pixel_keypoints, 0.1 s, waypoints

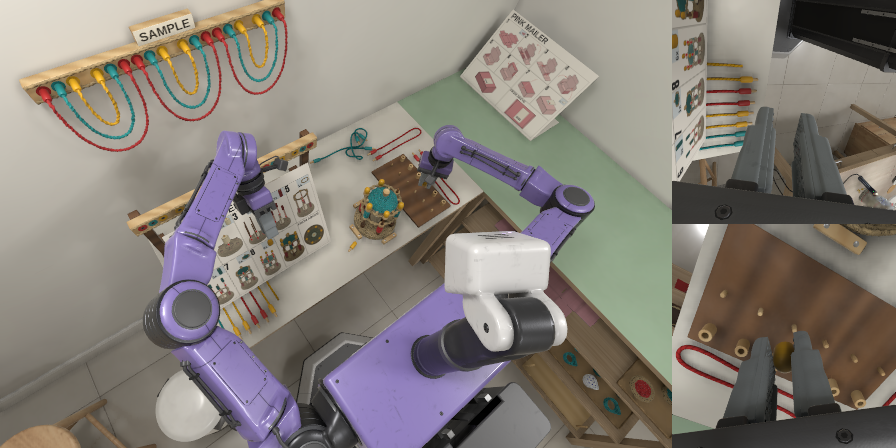R 295 -138 1192, -9 44 89, -96 -29 4, 17. L -158 13 855, 20 76 61, 54 43 -72, 19. Base. Camera 1096, 9 -44 -89

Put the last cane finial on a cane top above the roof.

R598404492590438494582435492 L415445500436512499429502500 B500500500
